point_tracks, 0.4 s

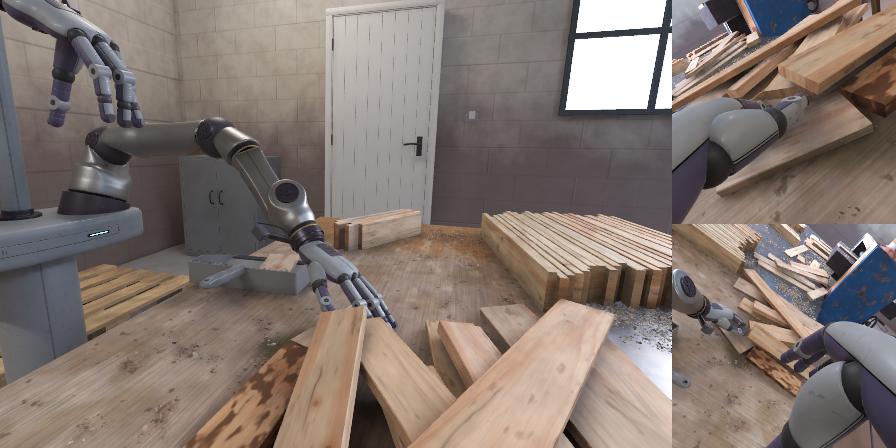R -323 -142 482, -1 98 21, 96 7 -28, 106, tips 16 -12 136, 28 115 137, 6 116 138, -18 116 134. L -9 175 616, -1 100 -4, -83 1 56, 38, tips 76 -97 95, 32 -146 119, 5 -156 125, -21 -148 119. Camera 288, 1 -98 -21
0: (79.1, 16.3, 0.457)
1: (55.6, 116.1, 0.499)
2: (129.1, 115.2, 0.465)
3: (0.016, -0.012, 0.136)
4: (0.028, 0.115, 0.137)
5: (0.006, 0.116, 0.138)
6: (-0.018, 0.116, 0.134)
10: (330.4, 255.6, 0.621)
11: (315.9, 324.4, 0.632)
12: (344.1, 329.4, 0.600)
13: (0.076, -0.097, 0.095)
14: (0.032, -0.146, 0.119)
15: (0.005, -0.156, 0.125)
16: (-0.021, -0.148, 0.119)

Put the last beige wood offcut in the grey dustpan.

0: (79.2, 16.3, 0.457)
1: (55.6, 116.1, 0.499)
2: (129.2, 115.1, 0.465)
10: (298.7, 257.6, 0.619)
11: (293.5, 324.5, 0.644)
12: (320.8, 327.7, 0.614)
13: (0.076, -0.096, 0.095)
15: (0.005, -0.155, 0.125)
16: (-0.021, -0.146, 0.121)
